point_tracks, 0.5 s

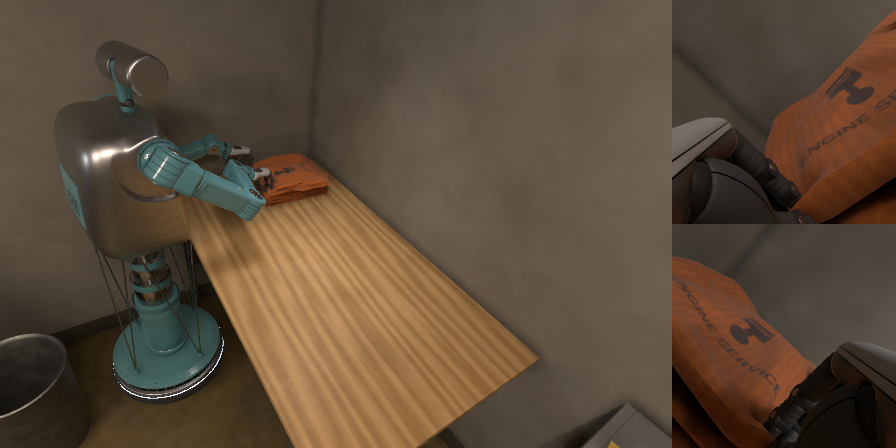R -305 -163 1700, 17 62 77, 71 -62 34, 2, tips 12 32 125, 21 47 125, 3 50 127. L -415 -277 1834, 19 63 76, -75 59 -30, 1, tips 18 -33 125, 21 -51 126, 5 -48 126. Base. Camera 1788, 10 -80 -59
0: (257.3, 166.6, 1.608)
1: (264.3, 187.8, 1.696)
2: (268.1, 184.8, 1.704)
3: (0.012, 0.032, 0.125)
4: (0.021, 0.047, 0.125)
5: (0.003, 0.050, 0.127)
10: (238.8, 145.7, 1.744)
11: (246.5, 166.5, 1.831)
12: (250.1, 164.1, 1.838)
13: (0.018, -0.033, 0.125)
14: (0.021, -0.051, 0.126)
15: (0.005, -0.048, 0.126)
base: (0.000, 0.000, 0.000)

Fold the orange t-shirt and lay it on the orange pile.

0: (256.7, 168.7, 1.610)
1: (264.4, 189.2, 1.700)
2: (267.8, 186.4, 1.707)
3: (0.020, 0.072, 0.105)
4: (0.017, 0.022, 0.111)
5: (0.006, 0.034, 0.117)
10: (237.8, 147.7, 1.747)
11: (246.3, 167.9, 1.835)
12: (249.6, 165.6, 1.841)
13: (0.020, -0.074, 0.105)
14: (0.017, -0.023, 0.111)
15: (0.005, -0.034, 0.118)
